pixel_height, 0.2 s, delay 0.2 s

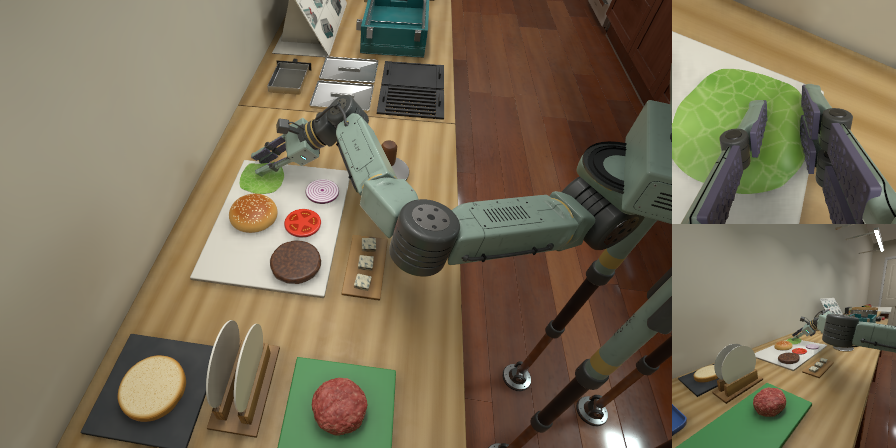R -179 694 806, -81 58 7, -10 -25 96, 27. Base. Camera 729, -1 75 66, 100 1 0

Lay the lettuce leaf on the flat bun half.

R261167033520502497488
